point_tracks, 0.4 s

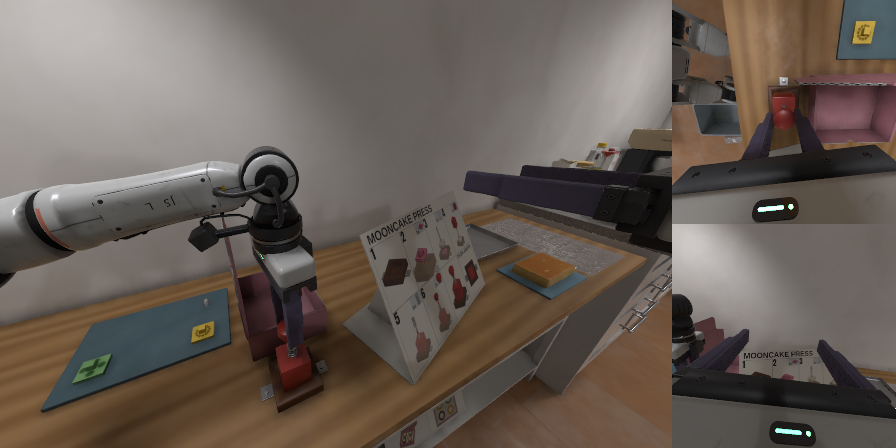R 233 -63 306, -48 -30 82, 88 -17 45, 128. L -79 175 377, 0 91 42, -56 -35 75, 38. Base. Camera 457, 0 -91 -42
0: (648.6, 194.1, 0.208)
1: (473.0, 181.3, 0.273)
2: (531.4, 172.9, 0.340)
10: (280.6, 268.6, 0.327)
11: (281.6, 315.8, 0.399)
12: (295.4, 339.8, 0.356)
base: (0.000, 0.000, 0.000)

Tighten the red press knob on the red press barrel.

0: (648.5, 194.1, 0.208)
1: (473.0, 181.3, 0.273)
2: (531.4, 173.0, 0.340)
10: (280.6, 268.6, 0.327)
11: (280.3, 313.7, 0.403)
12: (297.0, 342.6, 0.351)
